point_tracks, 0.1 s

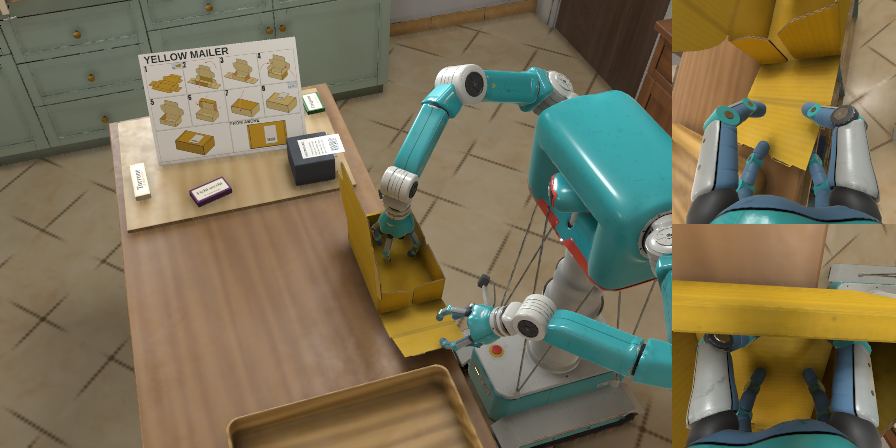R 144 56 1734, 1 68 73, 90 32 -30, 67, tips 0 -39 123, 41 0 123, 0 41 123, -40 0 123. L 247 225 1510, -64 21 74, 46 -67 58, 55, tips 0 34 123, 34 0 123, 0 -34 123, -35 0 123. Base. Camera 1329, -2 -68 -73
0: (396.2, 212.2, 1.646)
1: (377.2, 240.1, 1.747)
2: (409.9, 251.6, 1.720)
3: (0.000, -0.039, 0.123)
4: (0.041, 0.000, 0.123)
5: (0.000, 0.041, 0.123)
6: (-0.040, 0.000, 0.123)
10: (494.9, 321.5, 1.421)
11: (456.2, 314.4, 1.532)
12: (443.6, 340.9, 1.489)
13: (0.000, 0.034, 0.123)
14: (0.034, 0.000, 0.123)
15: (0.000, -0.034, 0.123)
16: (-0.035, 0.000, 0.123)
base: (0.000, 0.000, 0.000)

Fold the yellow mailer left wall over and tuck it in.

0: (396.6, 214.9, 1.654)
1: (380.0, 243.1, 1.754)
2: (407.0, 252.8, 1.732)
3: (0.000, -0.040, 0.123)
4: (0.041, 0.000, 0.124)
5: (0.000, 0.036, 0.124)
10: (493.4, 308.3, 1.405)
11: (452.8, 300.7, 1.513)
12: (442.8, 329.9, 1.473)
14: (0.034, 0.000, 0.124)
16: (-0.034, 0.000, 0.123)
